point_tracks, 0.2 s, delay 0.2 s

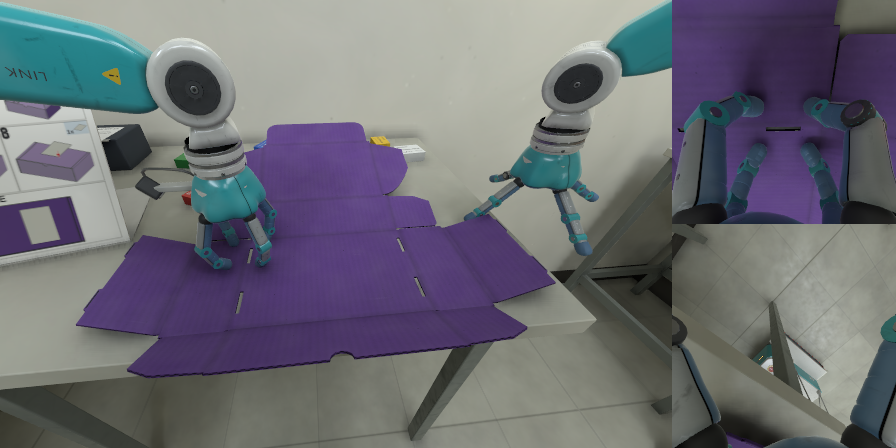R 328 -11 442, 14 78 61, 10 60 -80, 126, tips 0 -105 99, 104 0 100, 0 104 100, -104 0 101. L -131 36 372, 1 79 61, -77 -39 51, 50, tips 0 31 123, 32 0 123, 0 -32 123, -31 0 123. Base. Head -6 38. Camera 273, 0 -79 -62
0: (551.4, 149.8, 0.369)
1: (499.9, 194.7, 0.500)
2: (559.3, 244.7, 0.384)
3: (0.000, -0.105, 0.099)
4: (0.104, 0.000, 0.100)
5: (0.000, 0.104, 0.100)
6: (-0.104, 0.000, 0.101)
10: (221.3, 172.6, 0.298)
11: (231.2, 238.0, 0.389)
12: (259.6, 259.2, 0.354)
13: (0.000, 0.031, 0.123)
14: (0.032, 0.000, 0.123)
15: (0.000, -0.032, 0.123)
16: (-0.031, 0.000, 0.123)
base: (0.000, 0.000, 0.000)
head: (-0.103, 0.663)

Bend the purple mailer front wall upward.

0: (552.5, 150.3, 0.368)
1: (500.6, 195.4, 0.499)
2: (560.7, 245.4, 0.383)
4: (0.105, 0.000, 0.099)
5: (0.000, 0.105, 0.099)
6: (-0.108, 0.000, 0.096)
10: (221.9, 176.8, 0.301)
11: (232.0, 240.6, 0.393)
12: (260.5, 262.3, 0.356)
13: (0.000, 0.033, 0.123)
15: (0.000, -0.033, 0.124)
16: (-0.032, 0.000, 0.123)
